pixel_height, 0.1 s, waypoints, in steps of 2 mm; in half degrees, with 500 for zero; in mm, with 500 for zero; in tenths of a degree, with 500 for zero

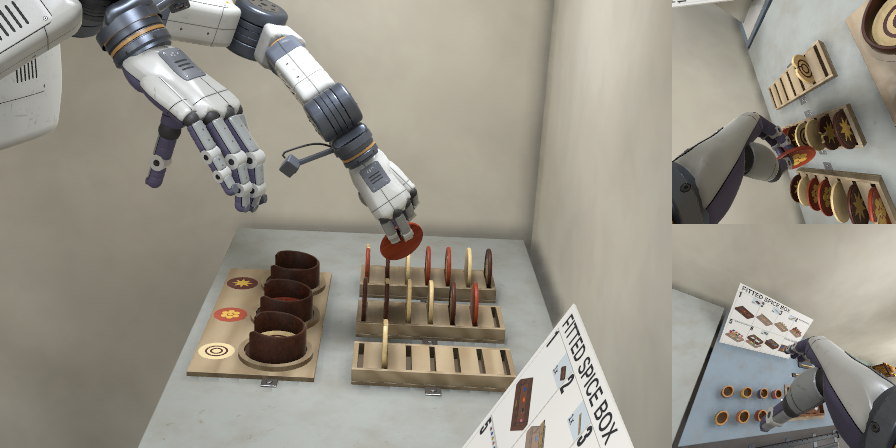R -123 294 937, 0 100 0, 90 0 -44, 96, tips 15 -12 123, 21 106 124, 4 106 125, -13 107 122, -28 104 102. L 109 541 1500, 37 77 52, -44 -34 83, 2, tips 15 -38 124, 24 -55 125, 6 -56 125, -10 -42 56, -22 -42 51. Base. Camera 1511, 1 33 94, 100 -2 0

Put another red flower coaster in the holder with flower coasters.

R203185608 L345229485539559499498t502486495i499506498m500505498r500501501l500500500 B500500500
